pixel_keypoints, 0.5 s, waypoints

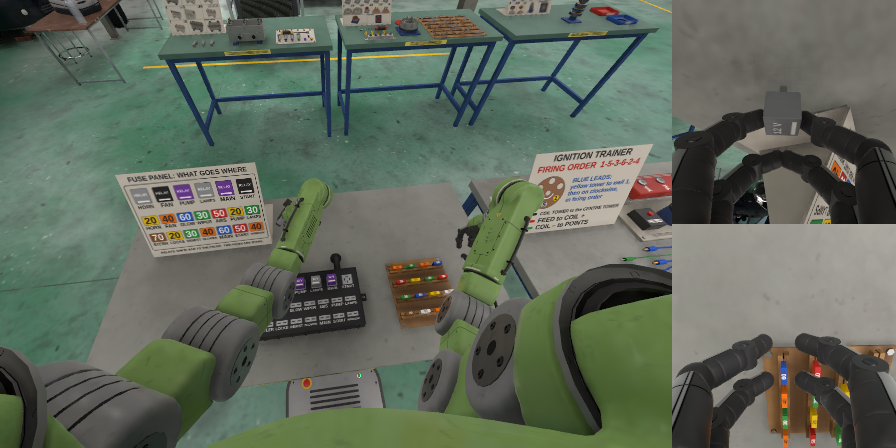R 413 80 769, 0 56 83, 12 82 -56, 18, tips 19 -17 146, 18 17 147, -18 17 146, -18 -17 147. L -191 -11 903, -54 30 79, -34 78 -52, 21, tips 18 17 146, 18 -20 146, -18 -6 142, -18 4 142. Base. Head -7 56. Camera 802, 0 -56 -83

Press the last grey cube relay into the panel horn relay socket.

R649506499628531496631543503t500499500i500500500m500500500r500500500 L454481389438506399441497393t500474487i500539480m500524486r500476485
